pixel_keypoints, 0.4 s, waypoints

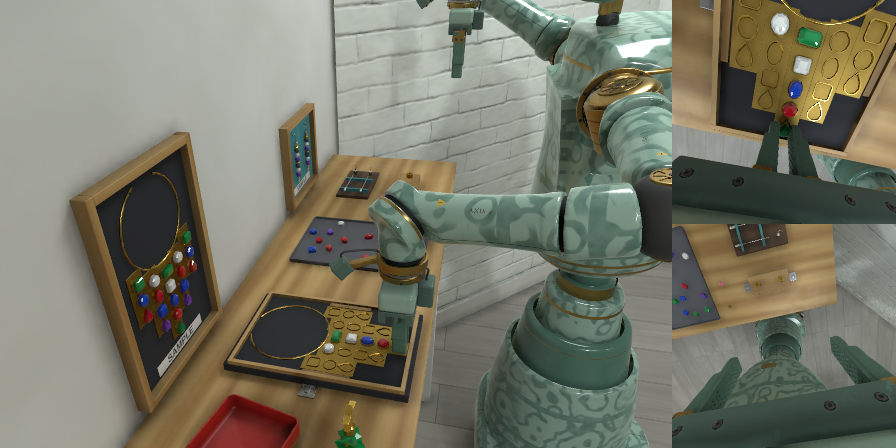R 269 -349 1125, 4 87 49, 25 -48 84, 110. L 96 172 758, 5 88 48, 25 -47 84, 12. Base. Camera 558, -4 -87 -49

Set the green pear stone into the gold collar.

R625176500 L564573503566657511560689494 B500499500
